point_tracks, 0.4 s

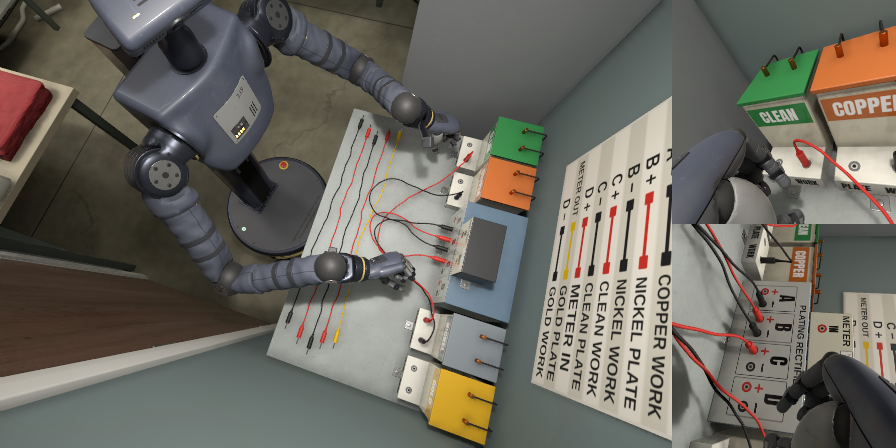R 182 151 827, 63 66 41, 72 -69 -1, 11, tips 15 28 125, 15 65 126, 6 43 74, -10 40 66, -21 39 60. L 316 -223 930, 22 41 88, -95 31 9, 12, tips 15 -28 124, 15 -66 125, 7 -44 74, -10 -40 66, -21 -39 60. Base. Camera 975, -5 -26 -97
0: (378.3, 252.5, 0.777)
1: (400.6, 285.0, 0.827)
2: (409.2, 276.8, 0.827)
3: (0.015, 0.028, 0.125)
4: (0.015, 0.065, 0.126)
5: (0.006, 0.043, 0.074)
6: (-0.010, 0.040, 0.066)
7: (-0.021, 0.039, 0.060)
10: (446.6, 118.2, 0.823)
11: (437.7, 148.8, 0.931)
12: (448.3, 145.2, 0.928)
13: (0.015, -0.028, 0.124)
14: (0.015, -0.066, 0.125)
15: (0.007, -0.044, 0.074)
16: (-0.010, -0.040, 0.066)
17: (-0.021, -0.039, 0.060)
base: (0.000, 0.000, 0.000)

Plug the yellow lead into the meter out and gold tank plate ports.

0: (372.8, 259.2, 0.760)
1: (387.6, 297.5, 0.807)
2: (398.3, 291.3, 0.806)
7: (-0.021, 0.039, 0.059)
10: (436.8, 130.4, 0.805)
11: (427.1, 153.5, 0.921)
12: (438.1, 150.6, 0.916)
13: (0.015, -0.027, 0.124)
17: (-0.021, -0.039, 0.059)
